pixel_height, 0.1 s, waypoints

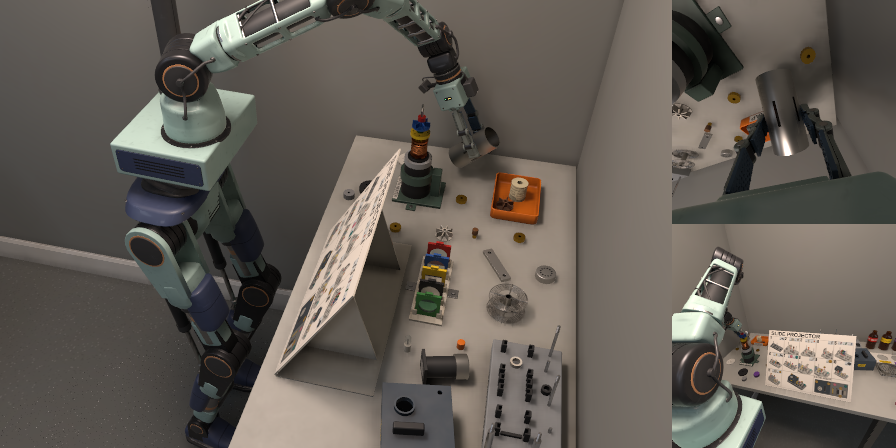R 339 999 1424, 43 89 -17, 40 -1 92, 56. Base. Camera 1109, 0 66 75, 100 0 0

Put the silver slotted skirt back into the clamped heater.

R475138114493492484491 B500500500
